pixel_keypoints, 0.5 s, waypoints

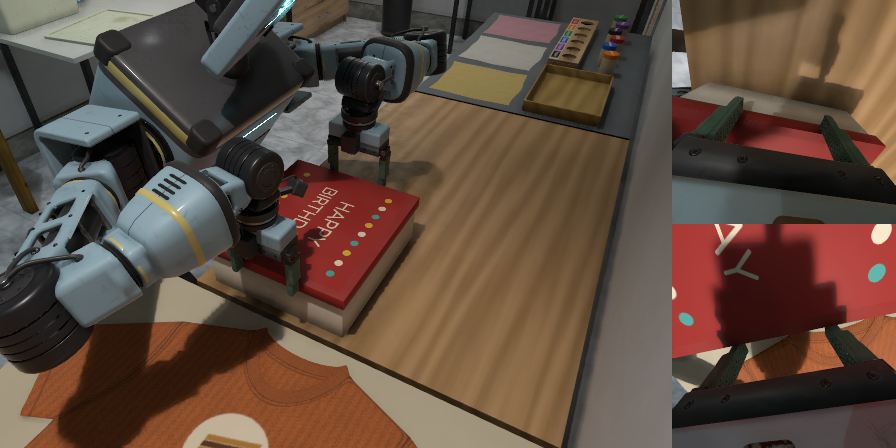R -117 83 819, 0 77 64, 87 31 -38, 100. L 45 -100 1039, 0 77 63, 87 31 -38, 100. Base. Camera 683, 0 -77 -64

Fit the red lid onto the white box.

R421492505401555507461594506 L522353501547444499494418501 B500500500
